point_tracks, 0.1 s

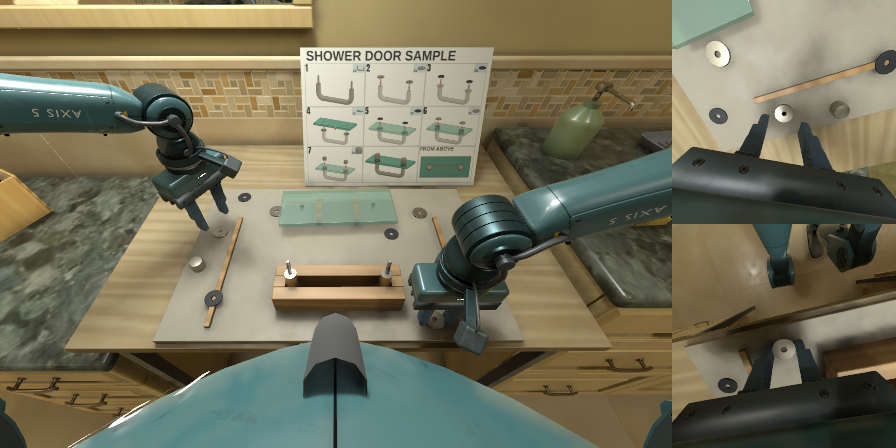R 160 149 440, 0 68 74, -100 0 0, 31. L -242 -17 538, 0 67 74, -50 64 -59, 42. Base. Head 0 48. Camera 451, 0 -67 -74
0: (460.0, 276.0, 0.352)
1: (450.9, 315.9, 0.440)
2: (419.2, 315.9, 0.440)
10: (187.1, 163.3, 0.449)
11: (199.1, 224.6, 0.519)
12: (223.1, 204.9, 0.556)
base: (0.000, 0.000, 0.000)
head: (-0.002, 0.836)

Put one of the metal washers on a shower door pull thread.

0: (461.8, 273.0, 0.347)
1: (450.4, 314.0, 0.435)
2: (422.1, 314.1, 0.435)
10: (187.1, 163.1, 0.449)
11: (199.1, 224.5, 0.519)
12: (223.1, 204.8, 0.556)
